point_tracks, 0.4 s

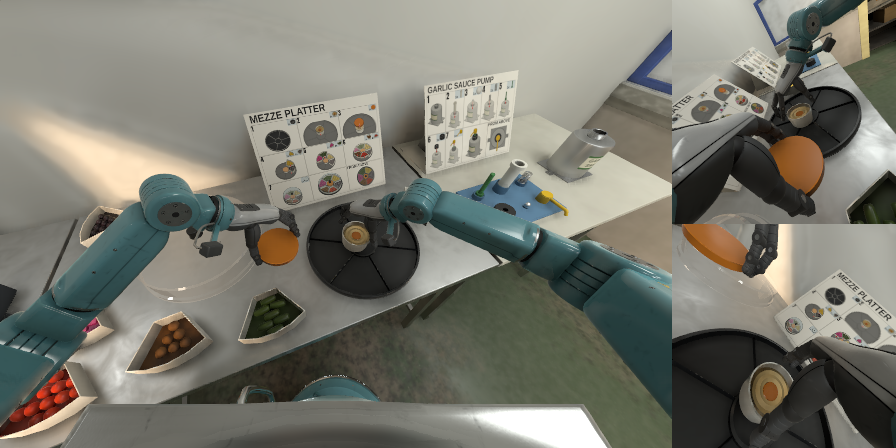R 61 18 624, -9 60 80, -73 -59 36, 96, tips 15 -12 123, 24 104 125, 6 107 125. L -134 47 508, 17 70 70, -67 60 -44, 87, tips 15 5 124, 24 -97 126, 6 -97 126. Base. Head 0 52. Camera 567, 0 -62 -78
0: (365.4, 200.4, 0.528)
1: (373.4, 242.4, 0.603)
2: (341.6, 217.5, 0.645)
3: (0.015, -0.012, 0.123)
4: (0.024, 0.104, 0.125)
5: (0.006, 0.107, 0.125)
10: (253.6, 203.7, 0.424)
11: (256.6, 259.5, 0.485)
12: (293.7, 229.5, 0.531)
13: (0.015, 0.005, 0.124)
14: (0.024, -0.097, 0.126)
15: (0.006, -0.097, 0.126)
base: (0.000, 0.000, 0.000)
head: (0.000, 0.901)

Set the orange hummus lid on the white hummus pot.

0: (363.7, 205.8, 0.544)
1: (371.7, 246.1, 0.619)
2: (340.9, 221.6, 0.661)
4: (0.024, 0.106, 0.125)
10: (253.4, 203.6, 0.425)
11: (259.2, 257.1, 0.488)
12: (291.2, 231.3, 0.528)
13: (0.015, -0.010, 0.126)
14: (0.023, -0.089, 0.127)
15: (0.006, -0.090, 0.126)
head: (0.001, 0.901)
